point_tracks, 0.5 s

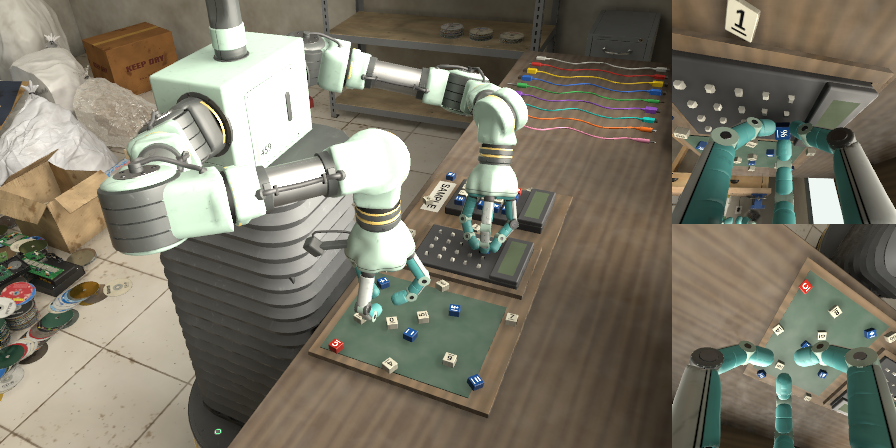R 68 117 887, 8 82 57, 47 -53 70, 26, tips 0 -21 133, 18 10 133, -18 10 133. L 275 38 1119, -7 98 17, 98 3 21, 17, tips 0 16 146, 17 -10 146, -12 -7 146. Base. Camera 744, -8 -82 -57
0: (378.2, 236.8, 0.818)
1: (374.6, 313.1, 0.870)
2: (387.7, 293.3, 0.903)
3: (0.000, -0.021, 0.133)
4: (0.018, 0.010, 0.133)
5: (-0.018, 0.010, 0.133)
10: (491.7, 178.8, 1.098)
11: (493.5, 243.8, 1.123)
12: (475.2, 243.4, 1.115)
13: (0.000, 0.016, 0.146)
14: (0.017, -0.010, 0.146)
15: (-0.012, -0.007, 0.146)
base: (0.000, 0.000, 0.000)

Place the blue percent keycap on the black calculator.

0: (378.1, 237.0, 0.818)
1: (374.5, 313.2, 0.870)
2: (387.6, 293.4, 0.903)
4: (0.018, 0.011, 0.132)
5: (-0.018, 0.011, 0.132)
10: (490.6, 179.8, 1.054)
11: (489.4, 241.0, 1.107)
12: (477.9, 241.5, 1.105)
13: (0.000, 0.013, 0.145)
14: (0.012, -0.007, 0.144)
15: (-0.008, -0.005, 0.144)
